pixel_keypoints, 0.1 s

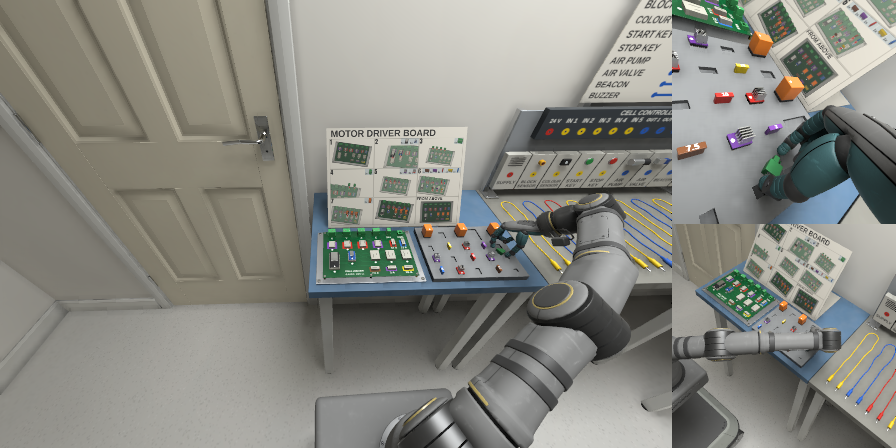R 460 70 701, -14 80 58, -55 -55 63, 16, tips 12 20 105, 13 61 105, 6 36 62. Base. Camera 550, 0 -74 -67

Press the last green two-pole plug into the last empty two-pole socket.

R689480494669538498659529491t501506499i501496499m500500500 B500500500
